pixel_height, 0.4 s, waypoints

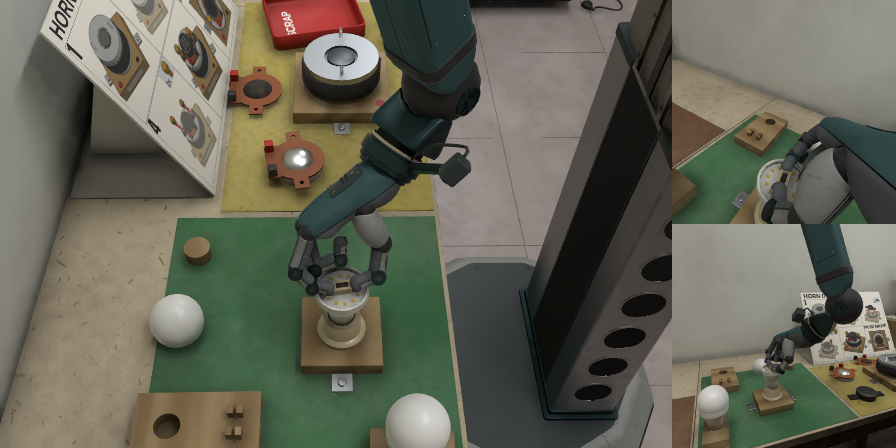R 6 640 432, 7 87 -50, -99 1 -13, 7, tips 18 31 106, 19 61 108, 6 44 64. Camera 736, 0 77 64, 100 0 0

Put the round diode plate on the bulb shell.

R340287108500500500506t500496500i500504500m500500500
